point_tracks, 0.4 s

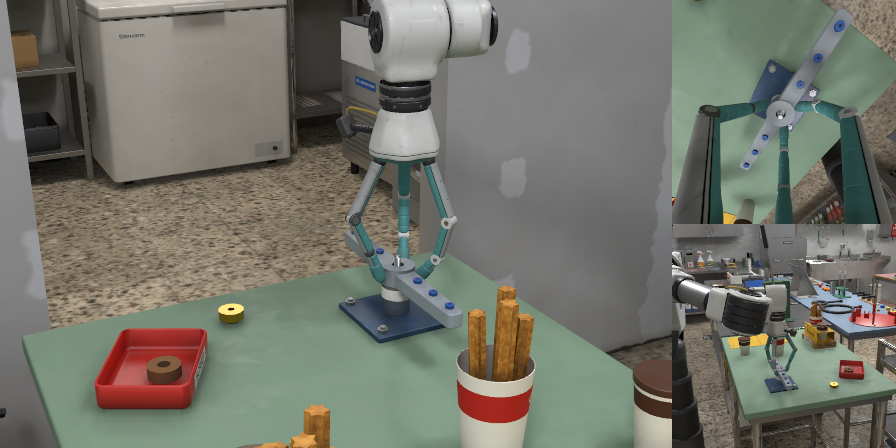R 82 55 1139, 2 94 35, 90 -16 40, 37, tips 0 -30 199, 20 12 199, -18 11 199. Base. Camera 522, -1 -93 -36
0: (403.2, 174.6, 1.097)
1: (381.7, 272.2, 1.127)
2: (422.2, 263.7, 1.150)
3: (0.000, -0.030, 0.199)
4: (0.020, 0.012, 0.199)
5: (-0.018, 0.011, 0.199)
base: (0.000, 0.000, 0.000)

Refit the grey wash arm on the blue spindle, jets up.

0: (402.8, 178.4, 1.098)
1: (386.9, 274.7, 1.131)
2: (416.5, 268.4, 1.148)
3: (0.000, -0.021, 0.197)
4: (0.017, 0.006, 0.197)
5: (-0.016, 0.005, 0.197)
